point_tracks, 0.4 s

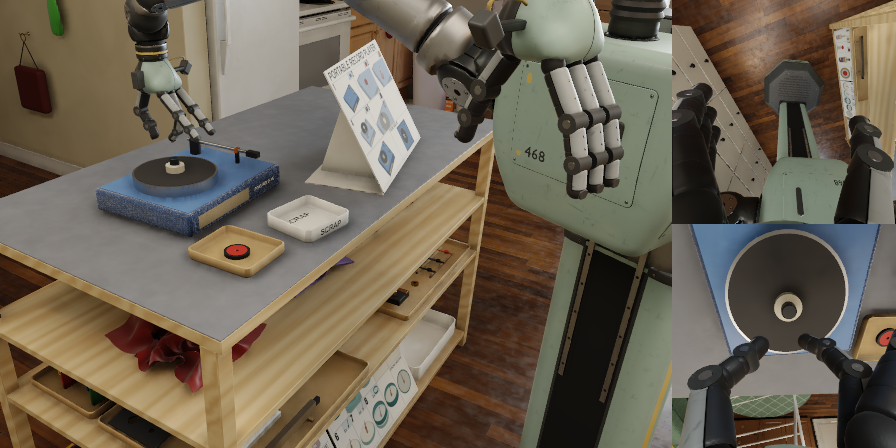R -348 -185 1249, 1 90 43, 90 18 -40, 28, tips 0 -24 145, 23 101 130, 0 21 146, -23 101 130. L 177 -70 579, -3 89 45, -58 -38 72, 126, tips 0 76 145, 23 -74 147, 0 -74 147, -23 -74 147. Camera 573, 3 -89 -45
0: (153.9, 71.6, 1.197)
1: (153.1, 130.1, 1.258)
2: (171.6, 133.0, 1.239)
3: (0.000, -0.024, 0.145)
4: (0.023, 0.101, 0.130)
5: (0.000, 0.021, 0.146)
6: (-0.023, 0.101, 0.130)
10: (547.2, 14.0, 0.524)
11: (466.9, 127.0, 0.631)
12: (592.7, 173.3, 0.526)
13: (0.000, 0.076, 0.145)
14: (0.023, -0.074, 0.147)
15: (0.000, -0.074, 0.147)
16: (-0.023, -0.074, 0.147)

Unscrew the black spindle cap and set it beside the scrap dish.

0: (160.8, 76.2, 1.206)
1: (159.6, 134.1, 1.268)
2: (178.2, 136.9, 1.248)
3: (0.000, -0.023, 0.144)
4: (0.023, 0.103, 0.129)
5: (0.000, 0.022, 0.147)
6: (-0.023, 0.103, 0.129)
10: (547.5, 14.0, 0.524)
11: (467.0, 127.0, 0.631)
12: (592.9, 173.4, 0.526)
